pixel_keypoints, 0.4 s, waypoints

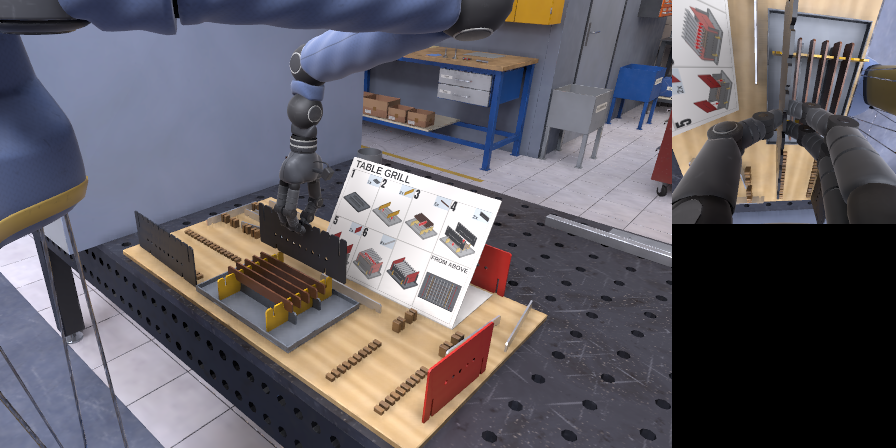R -85 0 1223, -7 92 39, -67 24 -70, 0, tips 0 -11 176, 15 9 177, -15 9 178. Base. Camera 725, 2 -90 -44

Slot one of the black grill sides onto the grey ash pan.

R466432503466503503460506503t500529483i500479489m500477488 B500500500
